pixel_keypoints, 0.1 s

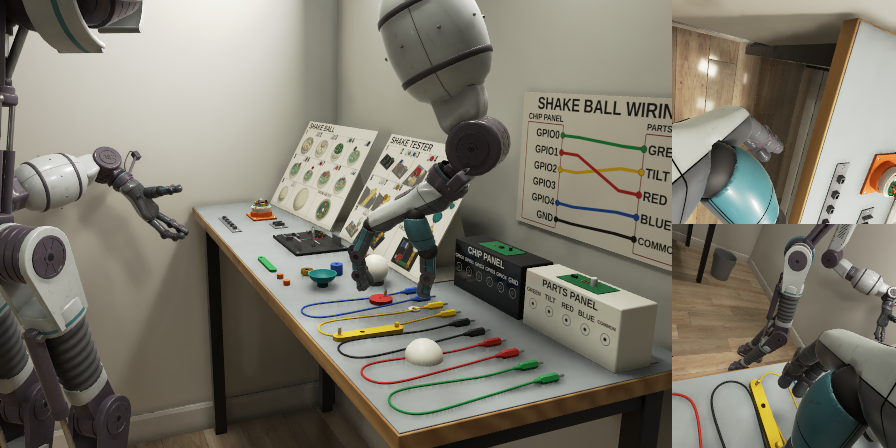R 92 92 1010, -1 97 25, -90 -11 41, 77, tips 22 9 153, 34 106 155, 9 106 155. L -451 -37 1833, 94 18 -30, 2 -88 -48, 119, tips 22 14 152, 30 -130 154, 6 -130 154. Base. Camera 424, 0 -97 -23

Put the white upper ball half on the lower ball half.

R576497459604617462542604457t500500500i500500500m500500500 L308469500
